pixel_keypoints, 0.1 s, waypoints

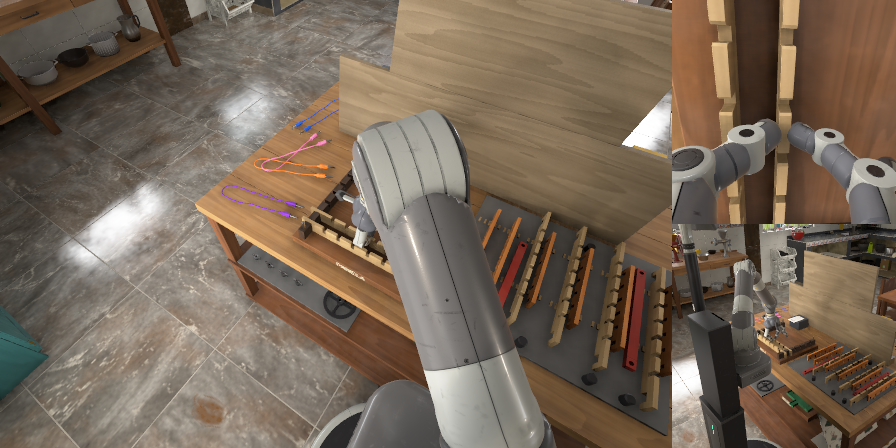R 96 34 962, 4 53 85, 55 -72 43, 4, tips 0 -14 175, 30 97 176, 0 13 178, -30 95 176. Base. Camera 872, 0 -59 -81

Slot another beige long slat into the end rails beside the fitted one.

R534480498529521496535509500t500498500i500500500m500502500r500500500 B501500500
